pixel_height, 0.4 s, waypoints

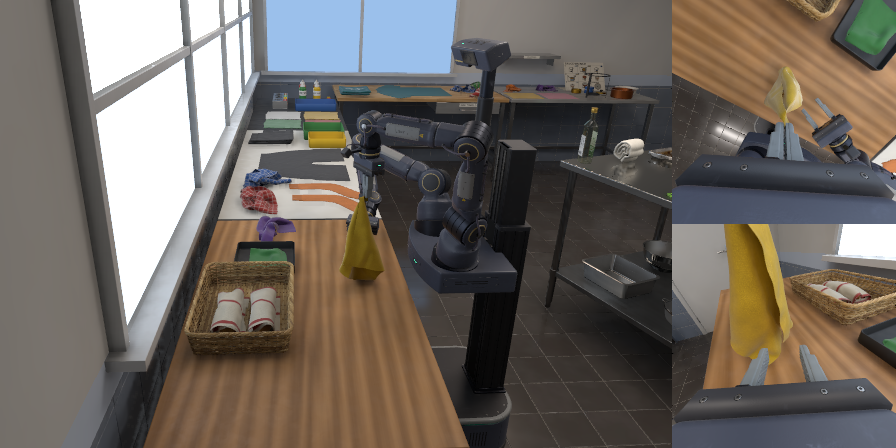R 88 805 1740, -26 34 -90, -96 0 27, 44. L 112 591 1649, 0 100 0, -48 0 88, 2. Base. Camera 905, 1 39 92, 100 -2 0

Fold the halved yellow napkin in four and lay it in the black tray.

R357245100501516501494 L366192314500500500501
